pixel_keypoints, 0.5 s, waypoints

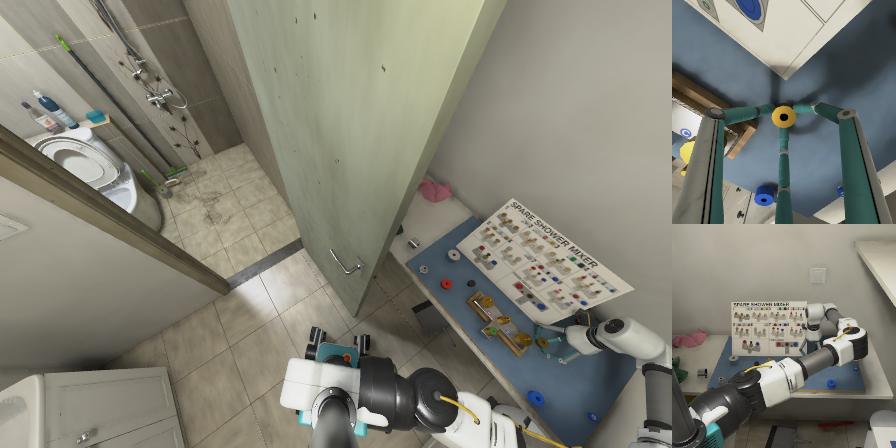R 773 442 836, 1 51 86, 66 64 -39, 32, tips 0 -22 198, 19 11 199, -20 12 199. Base. Camera 1831, -1 -51 -86

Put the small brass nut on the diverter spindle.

R739672472704668472714681479t500527491i464479483m534479484 B500500500
